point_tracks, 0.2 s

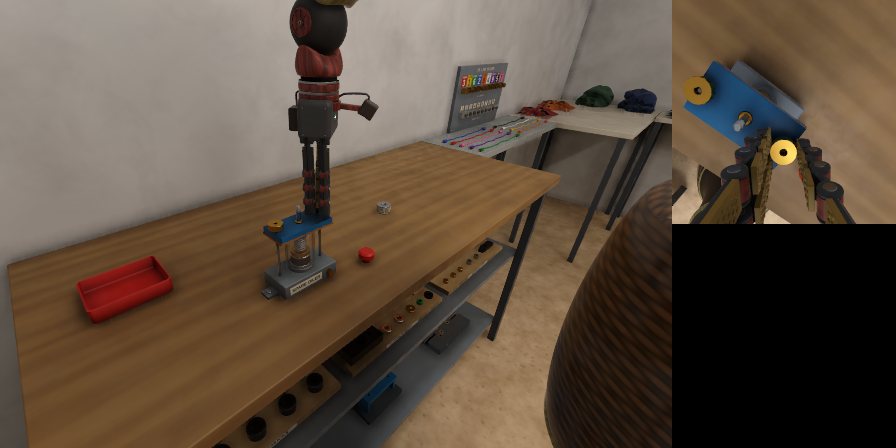R -31 -43 605, -2 87 48, 13 -48 87, 24. Camera 409, 1 -87 -49
0: (318.0, 133.8, 0.547)
1: (316.0, 204.8, 0.586)
2: (320.2, 194.9, 0.624)

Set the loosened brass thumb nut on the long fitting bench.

0: (318.1, 133.4, 0.547)
1: (321.3, 202.6, 0.593)
2: (315.8, 196.0, 0.617)
